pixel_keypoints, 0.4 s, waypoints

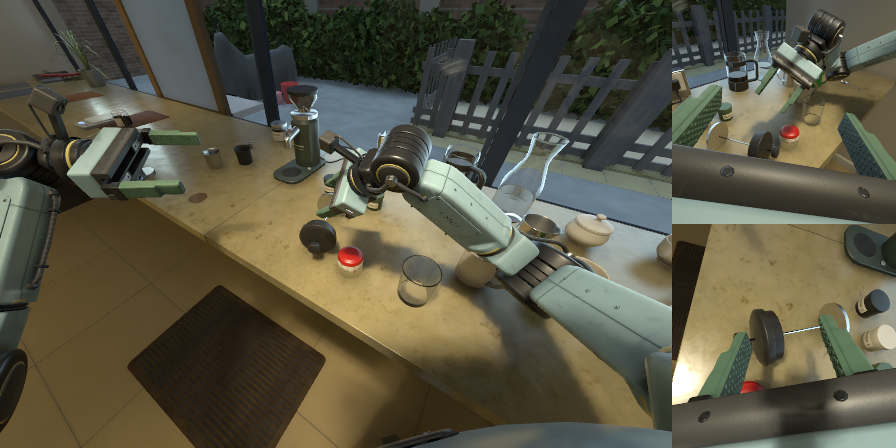R -18 -55 501, -52 16 84, 27 -90 34, 64. L -244 -101 377, 99 -5 16, 14 80 -59, 110. Camera 488, 0 -74 -67

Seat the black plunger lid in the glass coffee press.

R515451488490510510485454487 L262406500
